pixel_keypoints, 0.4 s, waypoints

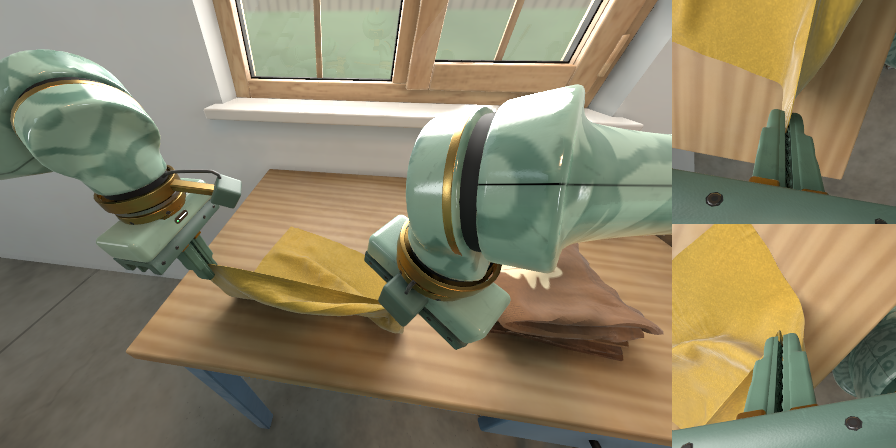R 84 105 282, 2 60 80, 64 61 -47, 2. L -189 65 328, 6 71 70, -19 70 -69, 2. Base. Head 9 40. Camera 1138, 0 -76 -65

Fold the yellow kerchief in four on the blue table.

R594515462564600451574617450 L336420533373534517381523508 B500500500
